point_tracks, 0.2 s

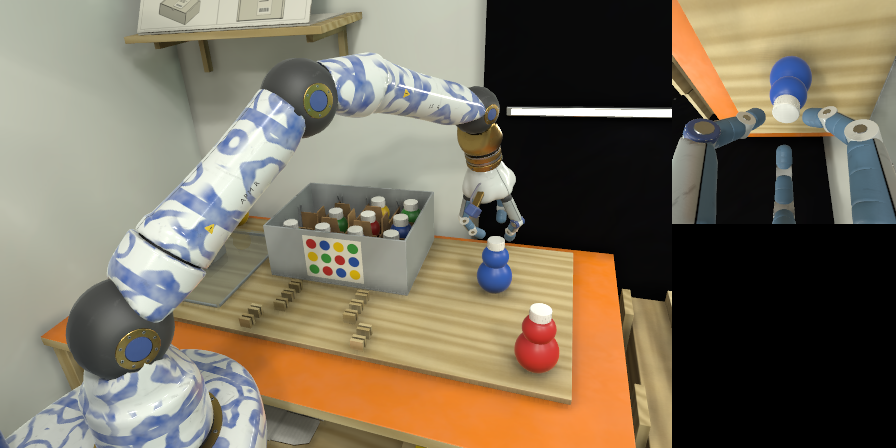R 303 6 956, 32 75 58, -49 -39 78, 44, tips 0 -30 147, 26 15 147, -26 15 146. Base. Camera 617, -9 -89 -45
0: (486.1, 175.0, 0.887)
1: (508.5, 233.0, 0.932)
2: (483.5, 219.6, 0.981)
3: (0.000, -0.030, 0.147)
4: (0.026, 0.015, 0.147)
5: (-0.026, 0.015, 0.146)
base: (0.000, 0.000, 0.000)

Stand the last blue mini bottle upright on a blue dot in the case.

0: (486.0, 176.3, 0.887)
1: (508.4, 234.3, 0.932)
2: (483.5, 220.7, 0.982)
5: (-0.025, 0.014, 0.146)
